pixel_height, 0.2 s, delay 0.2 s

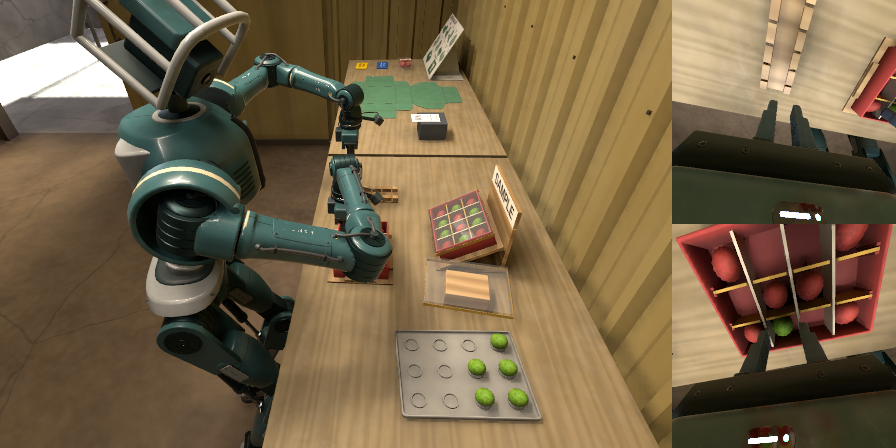R 1 685 818, 0 100 -1, -9 -1 -100, 41. L 24 605 1073, -1 100 -1, -9 -1 -100, 20. Base. Camera 746, -2 62 78, 100 4 0

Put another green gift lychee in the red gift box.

R345230071500500500501 L350161140 B500500500
